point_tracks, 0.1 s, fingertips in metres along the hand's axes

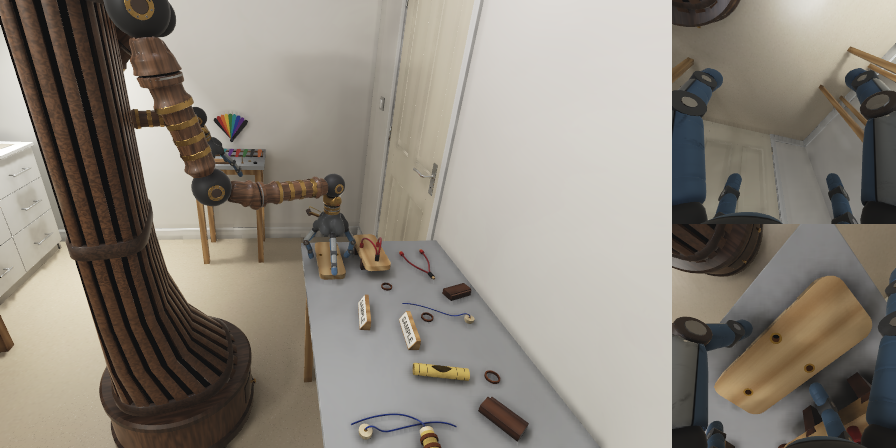R -27 116 1373, -7 89 45, 99 -1 16, 115, tips 0 -67 179, 146 0 158, 0 67 179, -146 0 158. L -550 -237 1651, 7 70 71, -99 -5 14, 195, tips 0 110 179, 110 0 179, 0 -110 179, -110 0 179. Base. Camera 757, 6 -89 -45
0: (329.8, 225.5, 1.319)
1: (310.5, 253.5, 1.362)
2: (345.1, 252.8, 1.383)
3 thumb: (0.000, -0.067, 0.179)
4 index: (0.146, 0.000, 0.158)
5 middle: (0.000, 0.067, 0.179)
6 ring: (-0.146, 0.000, 0.158)
10: (208.2, 149.9, 1.566)
11: (194.8, 171.1, 1.667)
12: (238.5, 172.6, 1.636)
13 thumb: (0.000, 0.110, 0.179)
14 index: (0.110, 0.000, 0.179)
15 middle: (0.000, -0.110, 0.179)
16 ring: (-0.110, 0.000, 0.179)
base: (0.000, 0.000, 0.000)

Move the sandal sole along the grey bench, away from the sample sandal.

0: (329.7, 228.3, 1.324)
1: (310.5, 256.1, 1.368)
2: (345.1, 255.3, 1.389)
5 middle: (0.000, 0.068, 0.178)
10: (208.2, 150.0, 1.566)
11: (194.9, 171.1, 1.667)
12: (238.6, 172.6, 1.636)
